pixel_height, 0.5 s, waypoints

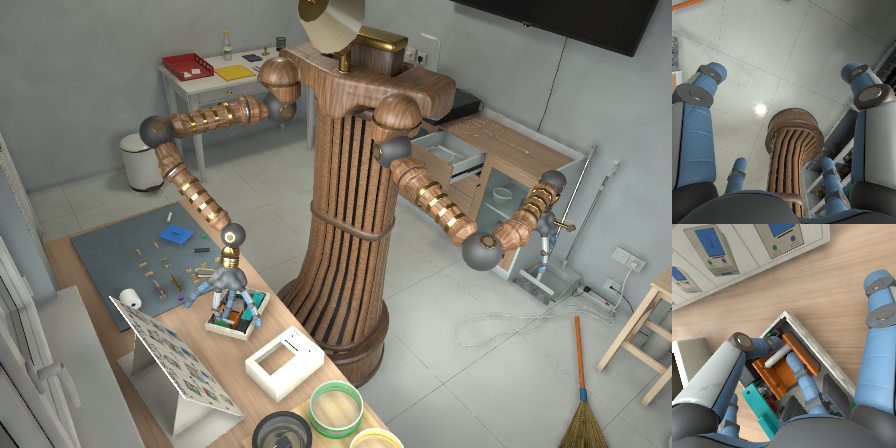R -309 1243 1052, -11 88 -47, 26 48 84, 17, tips 0 -18 179, 132 0 168, 0 18 179, -132 0 168. L 750 1068 1276, 0 100 0, 23 0 -97, 195, tips 0 110 179, 110 0 179, 0 -110 179, -110 0 179. Base. Camera 1279, 4 62 79, 100 -6 0

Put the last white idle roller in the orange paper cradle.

R220300111500500500501t500500500i513500490m500499499r487500490 L524247211500500500500 B500500500
